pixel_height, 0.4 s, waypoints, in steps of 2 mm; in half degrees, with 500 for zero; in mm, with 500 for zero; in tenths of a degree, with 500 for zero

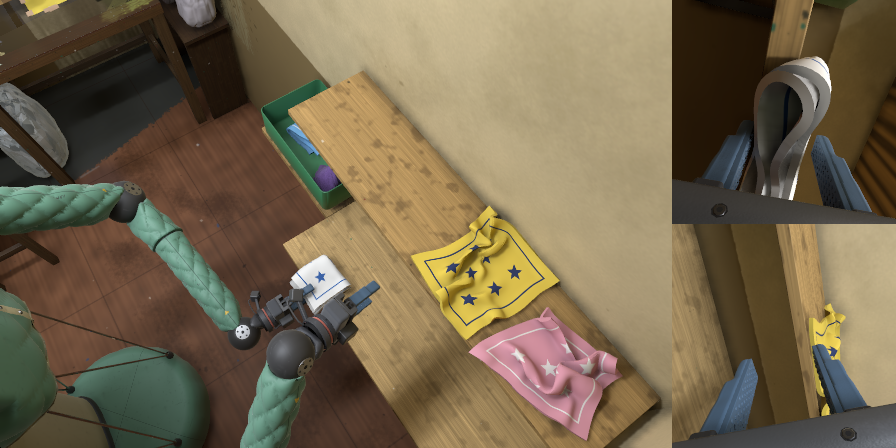R 50 956 300, 71 31 63, 23 -95 21, 50. L -96 1296 415, 83 1 55, 1 -100 0, 51. Base. Camera 2079, -2 90 43, 100 2 0

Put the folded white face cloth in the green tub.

R368294561 L309291394500500500485 B500500500
